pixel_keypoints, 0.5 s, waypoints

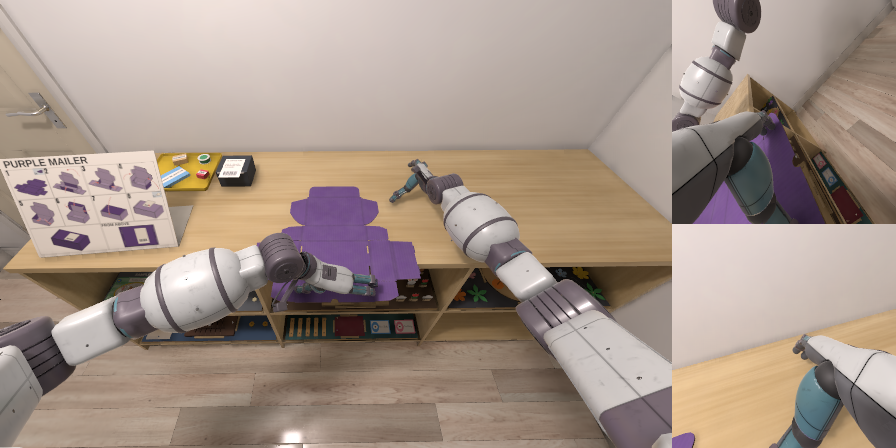R 246 -157 1050, -56 20 80, 49 -70 52, 119, tips 21 -45 130, 30 160 131, 6 160 132. L -1 191 771, 1 44 90, -100 -1 2, 119, tips 22 44 130, 30 -160 131, 6 -160 132. Base. Head 0 48. Camera 708, 0 -67 -75

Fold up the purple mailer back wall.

R583428506551460505564427505t500500500i500501500m500500500 L499594527475608523523608525t500500500i500500500m500499500 B500500500
